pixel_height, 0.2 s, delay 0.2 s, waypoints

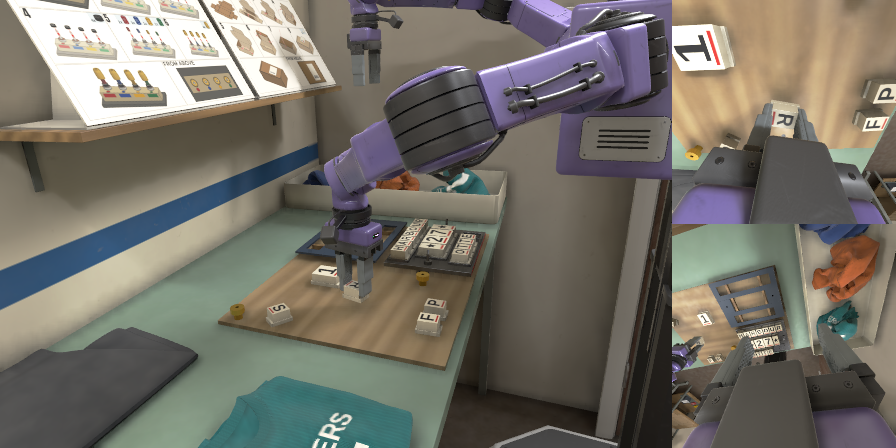R 78 53 1259, 0 100 0, 44 0 90, 94. L 14 394 775, 0 100 0, 79 0 -61, 33. Base. Camera 452, -2 33 94, 100 5 0

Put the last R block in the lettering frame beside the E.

R366079399 L368263088499531500491 B500500500
